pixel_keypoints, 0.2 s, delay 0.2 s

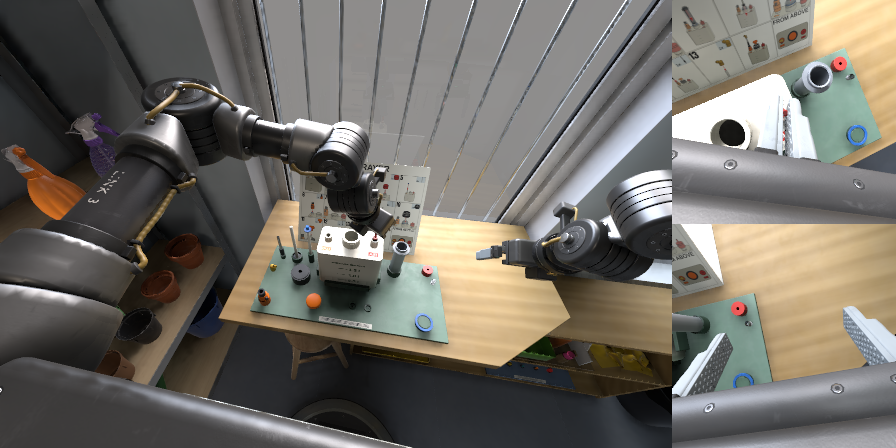R 396 81 541, 9 21 97, 99 12 -12, 110. L 106 10 604, 37 31 88, 71 51 -48, 5. Base. Camera 685, 0 -68 -73

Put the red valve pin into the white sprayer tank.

R711544499 L528484513542510514537505508 B500500500
